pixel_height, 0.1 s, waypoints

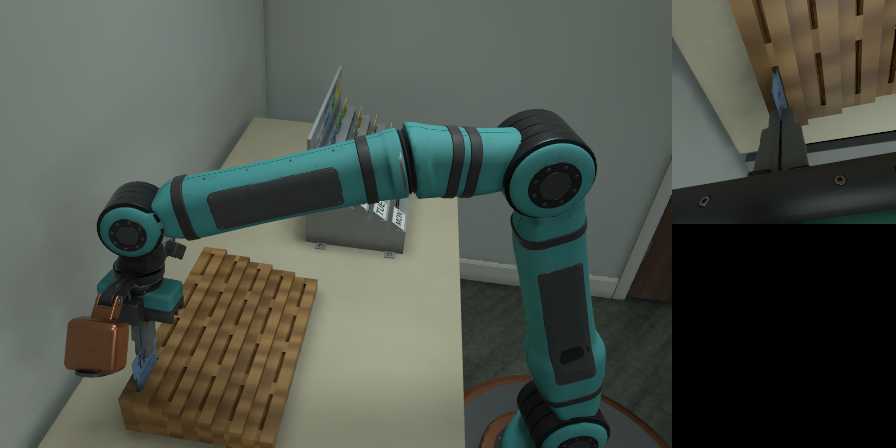R -267 674 611, -7 99 -12, 99 5 -16, 0. Base. Camera 812, 2 58 82, 100 -4 0

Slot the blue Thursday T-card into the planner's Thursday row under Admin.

R142334164500500500501 B500500500
